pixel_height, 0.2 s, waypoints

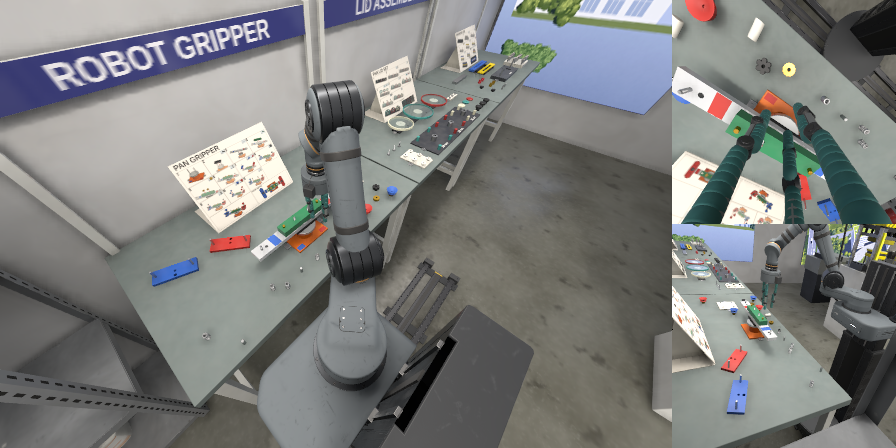R -57 650 592, 0 100 1, 61 1 -79, 42. Base. Camera 793, 0 77 64, 100 0 0

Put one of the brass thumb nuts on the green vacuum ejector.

R328222106499508500500 B500500500
